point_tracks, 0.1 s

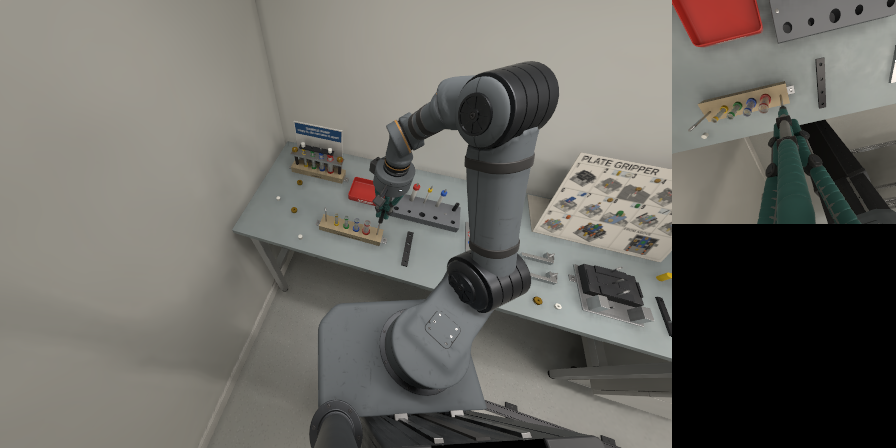R 150 -35 800, -1 54 84, 98 -18 12, 14. Camera 825, 0 -54 -84
0: (389.0, 187.2, 0.699)
1: (377.0, 212.8, 0.798)
2: (386.9, 211.0, 0.802)

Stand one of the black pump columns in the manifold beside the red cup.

0: (388.8, 188.0, 0.702)
1: (377.6, 213.3, 0.802)
2: (386.0, 211.8, 0.805)
